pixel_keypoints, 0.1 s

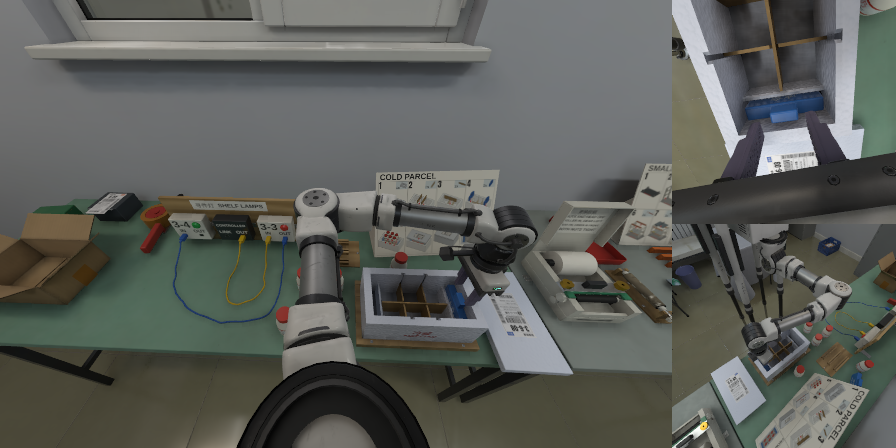R 327 169 566, 3 72 69, -4 -69 72, 48. Base. Camera 660, 0 -72 -70

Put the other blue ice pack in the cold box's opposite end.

R652533452639602454621563466 B500500500
